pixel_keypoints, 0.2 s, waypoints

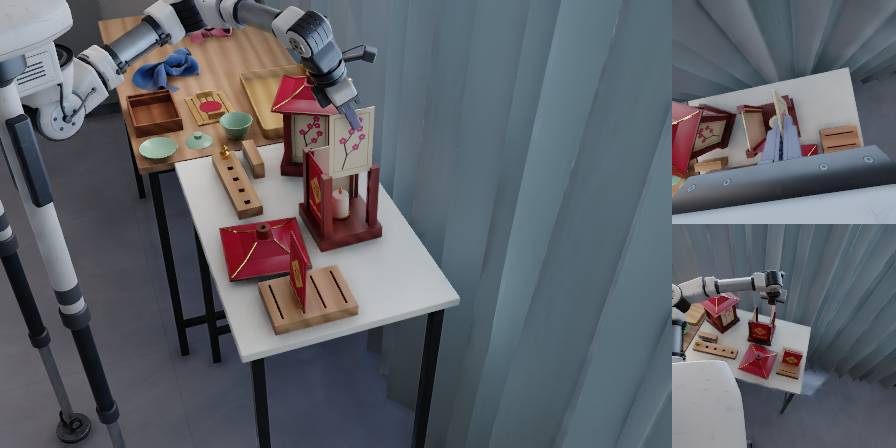R 36 -206 1481, 37 61 70, 37 59 -71, 2. Camera 1090, 1 -77 -63

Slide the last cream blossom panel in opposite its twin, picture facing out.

R493303515515364512518369515
